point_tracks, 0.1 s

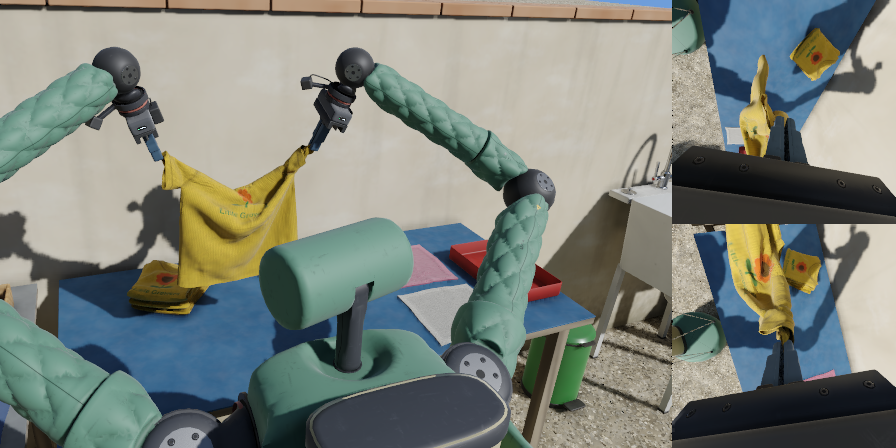R -52 -192 1369, -45 75 48, -32 -64 70, 3. L -393 -153 1240, 14 68 72, -40 -63 67, 3. Base. Camera 1736, 5 -91 -41
0: (336.1, 100.7, 1.312)
1: (315.0, 145.9, 1.361)
2: (312.3, 140.8, 1.377)
10: (133.6, 107.5, 1.154)
11: (154.3, 149.9, 1.248)
12: (156.3, 155.6, 1.233)
base: (0.000, 0.000, 0.000)

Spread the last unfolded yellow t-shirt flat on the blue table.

0: (336.9, 100.8, 1.312)
1: (315.6, 145.6, 1.363)
2: (313.2, 141.1, 1.377)
10: (134.5, 107.3, 1.153)
11: (155.2, 150.0, 1.247)
12: (156.9, 155.0, 1.234)
base: (-0.001, -0.047, 0.003)
